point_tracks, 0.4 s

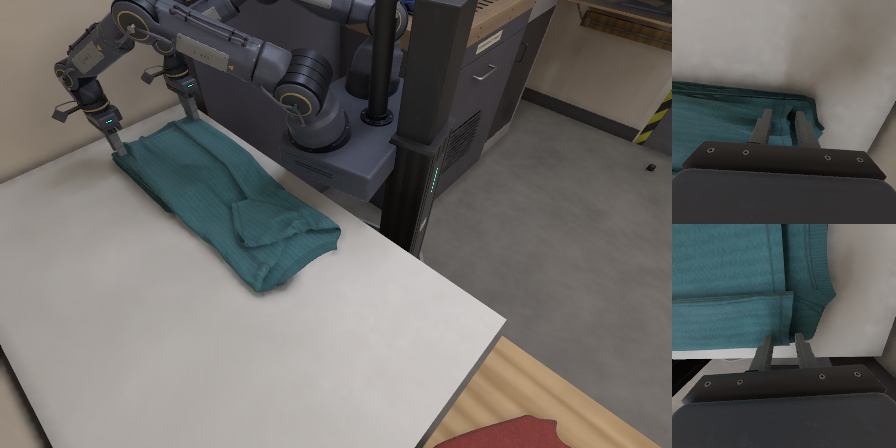R -454 -348 1225, 6 71 71, -72 -46 52, 31. L -618 -214 1107, 6 70 71, -72 -46 52, 33. Base. Camera 756, 0 -66 -75
0: (177.5, 75.1, 1.141)
1: (195.1, 114.8, 1.212)
2: (186.4, 109.7, 1.239)
10: (96.4, 109.0, 1.022)
11: (113.4, 144.2, 1.121)
12: (121.4, 150.9, 1.093)
base: (0.000, 0.000, 0.000)

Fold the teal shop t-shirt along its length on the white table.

0: (178.9, 78.3, 1.146)
1: (196.4, 117.6, 1.217)
2: (187.7, 112.5, 1.244)
10: (97.9, 111.8, 1.028)
11: (114.9, 147.0, 1.125)
12: (122.8, 153.4, 1.097)
